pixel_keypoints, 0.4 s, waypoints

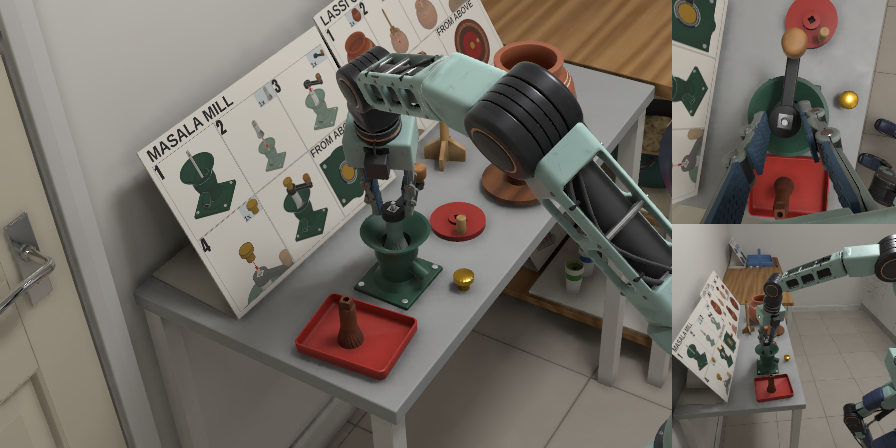R 84 -33 1667, 14 54 83, 98 6 -21, 35. Camera 1202, -9 -77 -64

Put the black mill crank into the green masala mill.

R546397501542467500568469502
